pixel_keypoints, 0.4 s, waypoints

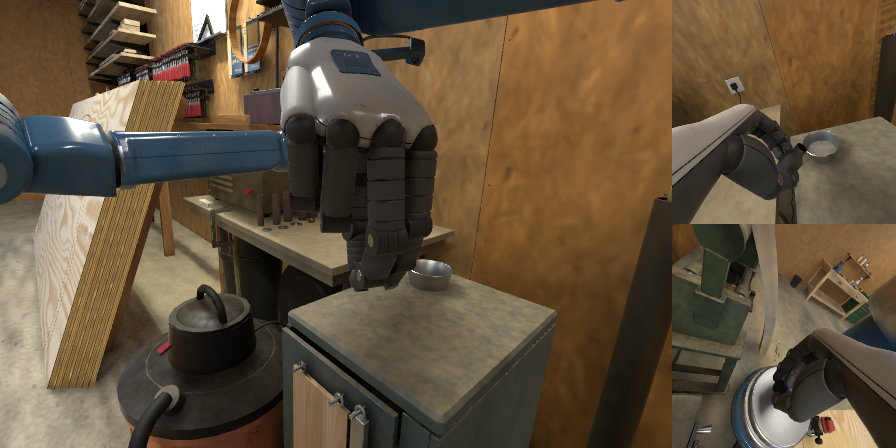R 30 34 307, -4 96 26, 29 26 -92, 16, tips 20 44 177, 34 81 178, 8 81 178, -14 61 79, -31 59 72. L 87 26 784, 38 90 20, -57 40 -72, 31, tips 23 -40 177, 34 -94 177, 9 -92 177, -15 -61 80, -31 -59 72. Camera 345, 3 -96 -26

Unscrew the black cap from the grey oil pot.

R541348504528549480537561524t504532489i496484493m500485492r500500500l501500500 L553453523562527555568515540t504469490i497521493m500507498r500500500l501500500
